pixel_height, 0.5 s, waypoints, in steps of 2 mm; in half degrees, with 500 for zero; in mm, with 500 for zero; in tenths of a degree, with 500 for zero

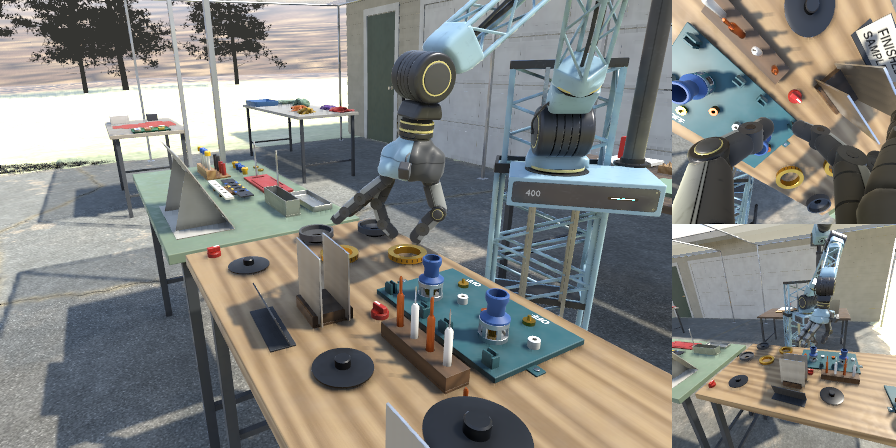R 120 300 807, -9 100 4, -94 -9 34, 22, tips 0 -25 175, 30 124 158, 0 20 177, -30 119 162. Base. Camera 1362, -1 33 94, 100 3 0

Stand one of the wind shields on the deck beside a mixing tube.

R348222531500431504499t500502500i500501499m500501501r500505495
